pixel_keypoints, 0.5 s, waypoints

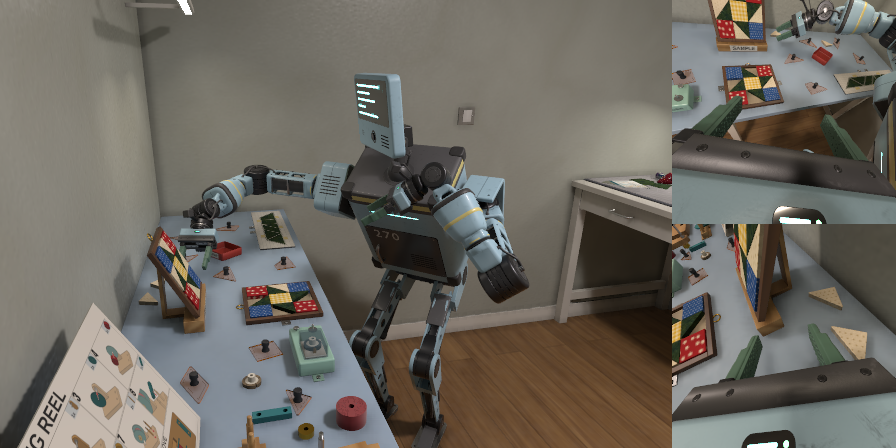R -432 123 1437, -3 79 -61, -100 -1 4, 65. L 93 -28 1332, -82 45 34, 19 -33 92, 110. Base. Camera 637, 0 -95 -31

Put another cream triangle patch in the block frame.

R337527470340578467312576470 L569453500 B500500500
